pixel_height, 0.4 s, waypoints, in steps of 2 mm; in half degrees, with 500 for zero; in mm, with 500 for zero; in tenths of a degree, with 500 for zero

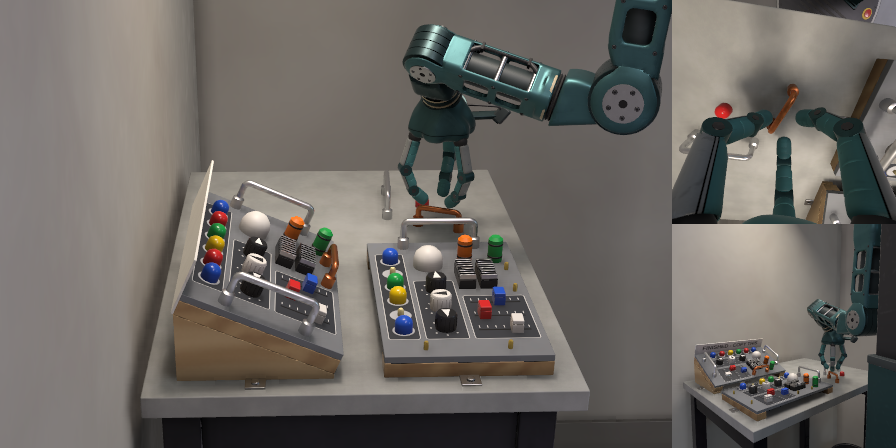R 158 627 1564, 0 100 0, -35 0 -94, 31, tips 0 -24 153, 21 12 153, -21 12 153. Base. Camera 1546, 0 40 92, 100 -1 0

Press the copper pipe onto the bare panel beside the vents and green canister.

R438200453500501500488t500506500i495497500m505497500 B500500500
